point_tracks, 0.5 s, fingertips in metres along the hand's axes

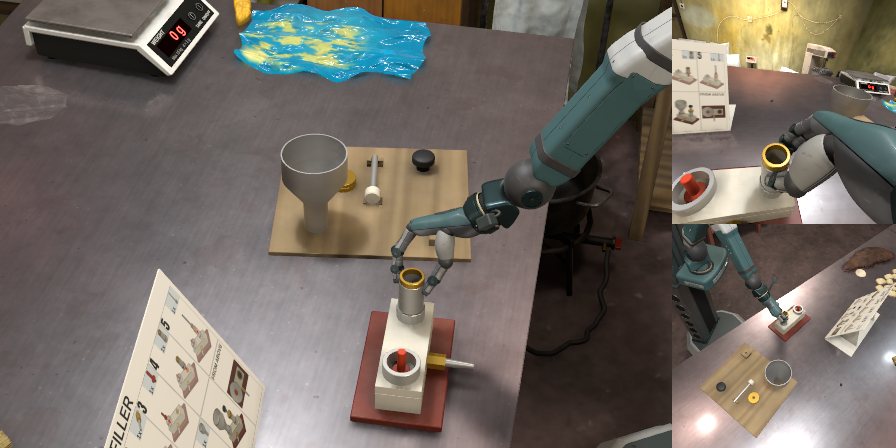R 120 87 1730, -32 92 22, -79 -39 47, 30, tips 15 22 124, 24 68 126, 7 67 124. Base. Camera 1334, -1 -76 -65
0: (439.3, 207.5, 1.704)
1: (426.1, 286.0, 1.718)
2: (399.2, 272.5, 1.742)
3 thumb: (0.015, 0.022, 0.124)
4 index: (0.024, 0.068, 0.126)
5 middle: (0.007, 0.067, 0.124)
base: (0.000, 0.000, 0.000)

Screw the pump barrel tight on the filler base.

0: (439.4, 207.6, 1.704)
1: (426.7, 286.5, 1.717)
2: (398.5, 272.3, 1.742)
3 thumb: (0.015, 0.020, 0.124)
4 index: (0.024, 0.070, 0.126)
5 middle: (0.007, 0.069, 0.124)
base: (0.000, 0.000, -0.001)
